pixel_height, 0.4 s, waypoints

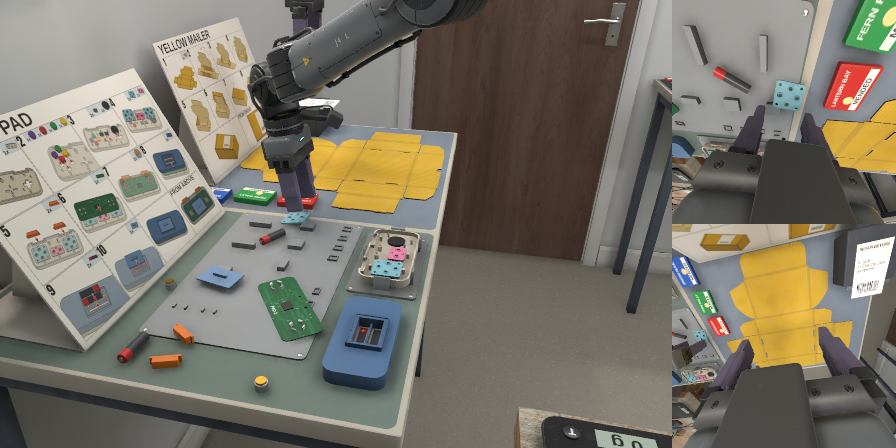R -59 213 1283, 0 100 0, 24 0 97, 94. L -62 419 937, 18 98 -6, 32 0 95, 53. Base. Camera 470, 0 45 89, 100 0 0

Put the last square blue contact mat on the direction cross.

R307045257500500500500 L300198047500502500500 B500500500
